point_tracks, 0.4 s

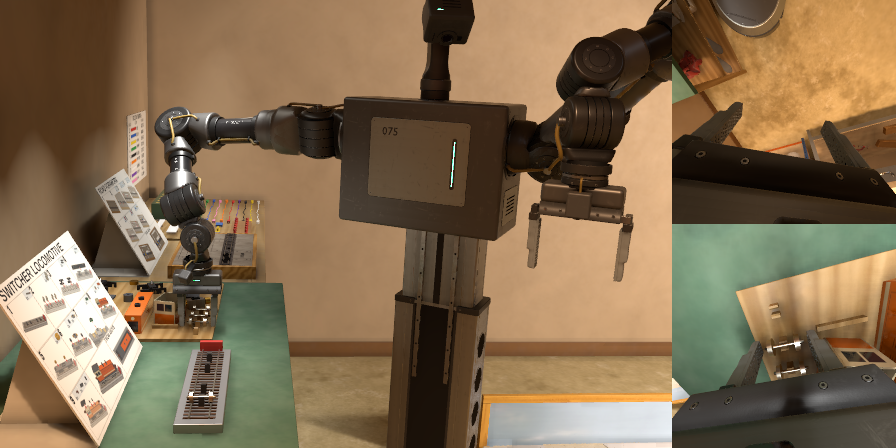R -329 230 1645, -4 98 21, -99 -2 -10, 62. L 350 61 1016, -4 98 21, 89 13 -44, 110. Base. Camera 605, 4 -98 -21
0: (196.9, 271.0, 1.619)
1: (214.3, 319.7, 1.649)
2: (179.3, 319.4, 1.641)
10: (583.2, 183.7, 0.991)
11: (621.0, 271.7, 0.987)
12: (528.8, 257.8, 1.044)
base: (0.000, 0.000, 0.000)

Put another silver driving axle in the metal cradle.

0: (196.3, 271.1, 1.619)
1: (209.5, 319.7, 1.647)
2: (184.0, 319.6, 1.642)
10: (583.2, 183.9, 0.990)
11: (621.1, 271.8, 0.987)
12: (528.9, 257.9, 1.044)
